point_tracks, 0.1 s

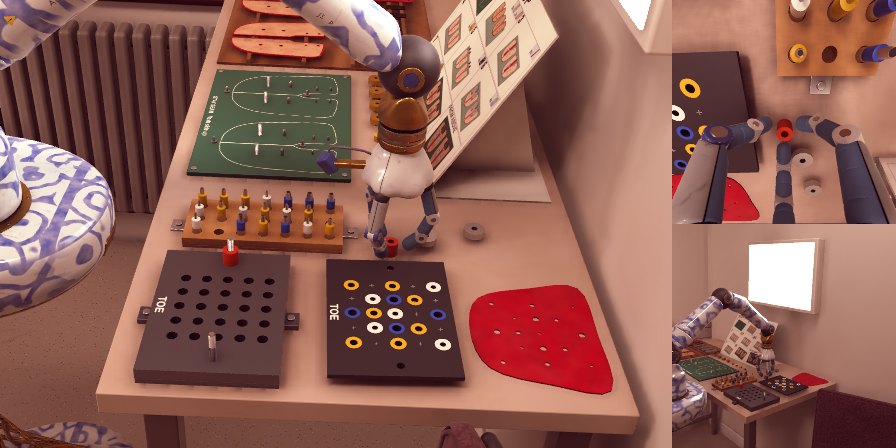R 73 20 1143, -5 81 58, 51 -48 71, 32, tips 0 -24 146, 21 12 147, -21 12 147. Base. Camera 702, 4 -81 -58
0: (397.7, 161.8, 1.073)
1: (380.4, 247.7, 1.125)
2: (398.5, 228.7, 1.162)
3: (0.000, -0.024, 0.146)
4: (0.021, 0.012, 0.147)
5: (-0.021, 0.012, 0.147)
base: (0.000, 0.000, 0.000)

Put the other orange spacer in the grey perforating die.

0: (397.3, 165.6, 1.077)
1: (380.1, 251.1, 1.128)
2: (398.1, 232.0, 1.165)
3: (0.000, -0.023, 0.146)
